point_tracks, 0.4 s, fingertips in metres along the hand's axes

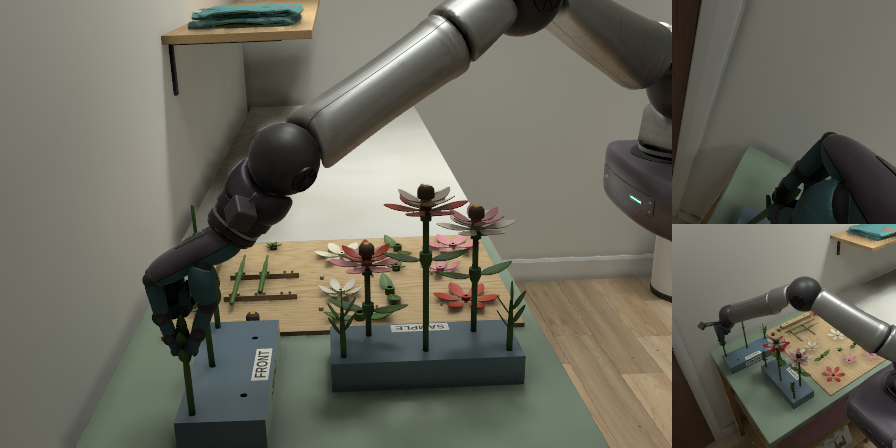R -172 133 835, -1 98 22, -100 -3 6, 0, tips 15 36 124, 17 52 126, 6 44 65, -10 42 57, -21 41 52. Base. Camera 532, -4 -94 -33
0: (176.9, 238.0, 0.809)
1: (189.4, 343.1, 0.835)
2: (171.7, 342.4, 0.836)
3 thumb: (0.015, 0.036, 0.124)
4 index: (0.017, 0.052, 0.126)
5 middle: (0.006, 0.044, 0.065)
6 ring: (-0.010, 0.042, 0.057)
7 little: (-0.021, 0.041, 0.052)
base: (0.000, 0.000, 0.000)

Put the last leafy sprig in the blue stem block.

0: (178.3, 247.8, 0.813)
1: (190.6, 352.1, 0.839)
2: (173.0, 351.4, 0.841)
3 thumb: (0.016, 0.043, 0.122)
4 index: (0.018, 0.045, 0.123)
5 middle: (0.006, 0.045, 0.065)
6 ring: (-0.010, 0.041, 0.058)
